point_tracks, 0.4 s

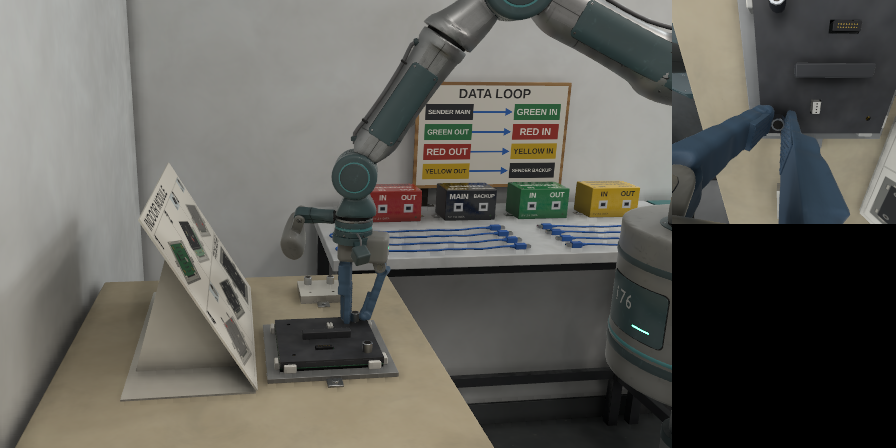R 26 157 1167, -2 97 26, -99 -6 13, 15. Base. Camera 498, 2 -96 -27
0: (352.0, 247.3, 1.135)
1: (359.9, 314.3, 1.164)
2: (340.1, 312.7, 1.169)
base: (0.000, 0.000, 0.000)

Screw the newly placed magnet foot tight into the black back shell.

0: (354.3, 246.1, 1.140)
1: (356.8, 315.2, 1.158)
2: (348.4, 309.0, 1.184)
